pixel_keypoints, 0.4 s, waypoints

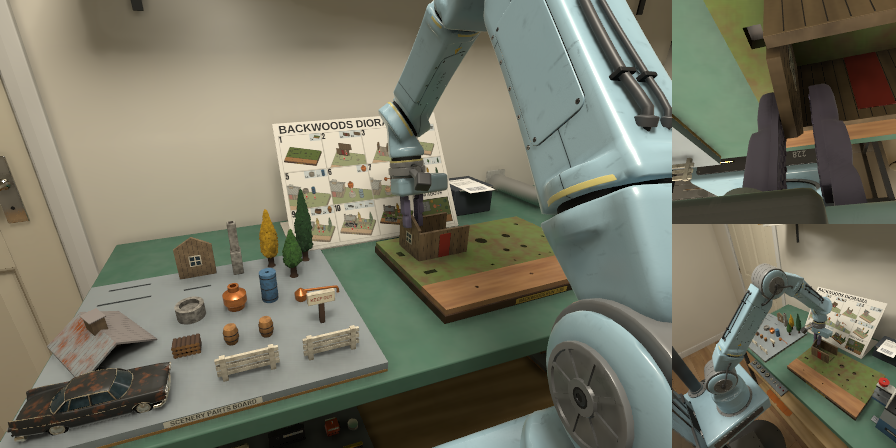R 145 -6 705, 9 98 20, 95 -15 28, 14. Base. Camera 370, -3 -92 -39

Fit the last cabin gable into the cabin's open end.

R562361468555460468575456469
